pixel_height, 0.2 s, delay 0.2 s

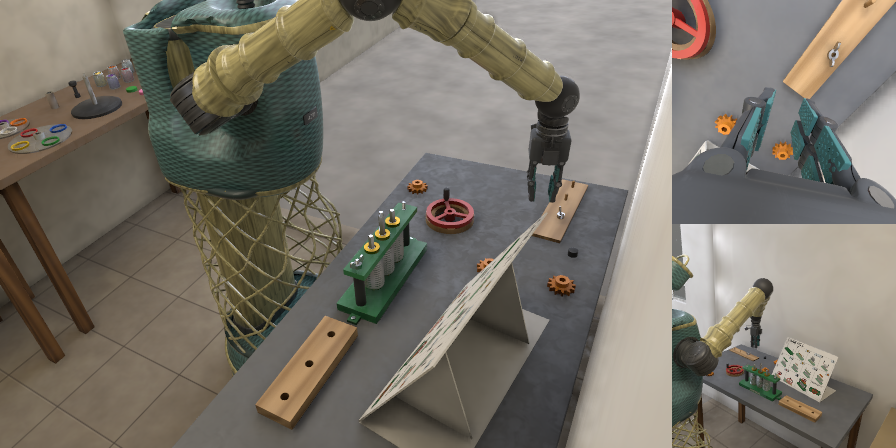R 416 715 1046, 0 100 -1, 97 0 -24, 32. Base. Camera 862, -6 59 81, 100 10 0

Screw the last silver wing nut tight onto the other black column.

R560189102500488498500 B500500500
